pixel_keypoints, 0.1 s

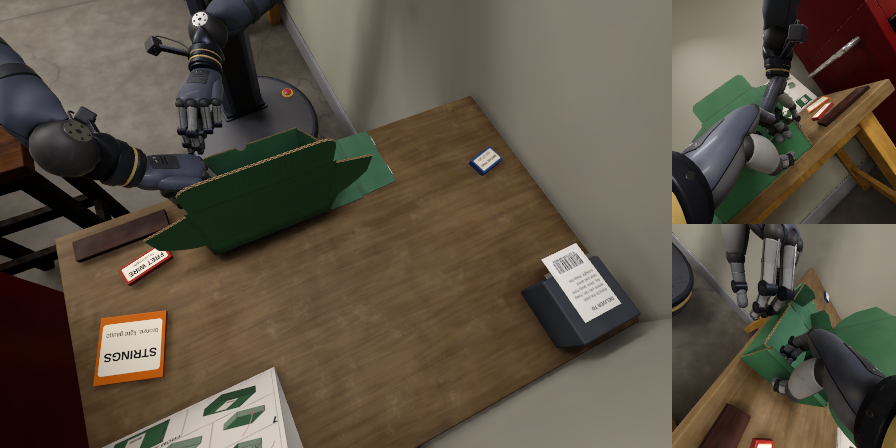R -247 -43 642, 6 56 82, 87 -44 23, 24, tips 15 26 124, 24 67 125, 7 63 125, -10 40 66, -21 39 59. L -262 -150 671, -2 91 42, -5 -42 91, 21, tips 15 -29 124, 23 -64 126, 6 -65 125, -10 -41 66, -21 -39 59. Base. Camera 631, 5 -39 -92

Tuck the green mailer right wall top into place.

R334394502357469505370461498t501508498i499496500m500497498r500500498l500500497 L353279500365377504358385496t500500500i500500500m500500501r500500501l500500500 B500500500
